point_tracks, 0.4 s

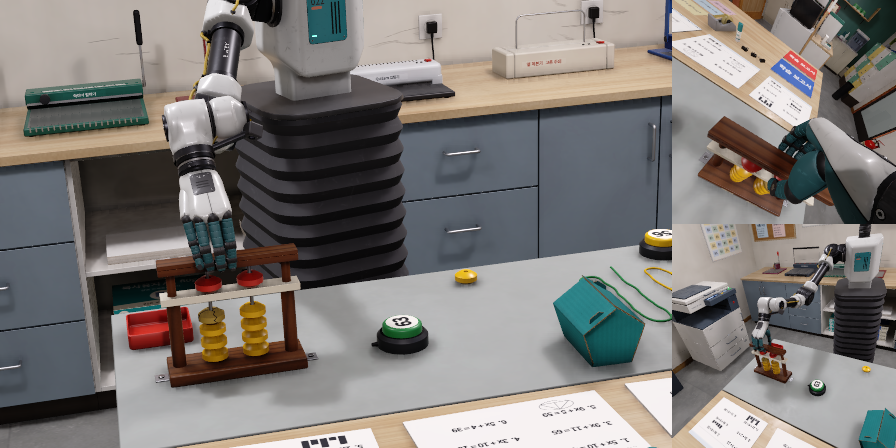R -172 52 1751, 14 93 33, 21 30 -93, 40, tips 15 16 125, 21 73 126, 4 70 125, -12 71 122, -28 90 109. Base. Camera 1590, -6 -95 -32
0: (210.9, 183.6, 1.710)
1: (222.4, 249.8, 1.778)
2: (227.1, 262.4, 1.723)
3: (0.015, 0.016, 0.125)
4: (0.021, 0.073, 0.126)
5: (0.004, 0.070, 0.125)
6: (-0.012, 0.071, 0.122)
7: (-0.028, 0.090, 0.109)
base: (0.000, 0.000, 0.000)

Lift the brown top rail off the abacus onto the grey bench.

0: (210.9, 183.6, 1.710)
1: (222.9, 251.1, 1.772)
2: (226.6, 261.0, 1.729)
3: (0.015, 0.024, 0.125)
4: (0.021, 0.063, 0.126)
5: (0.004, 0.068, 0.126)
6: (-0.012, 0.067, 0.122)
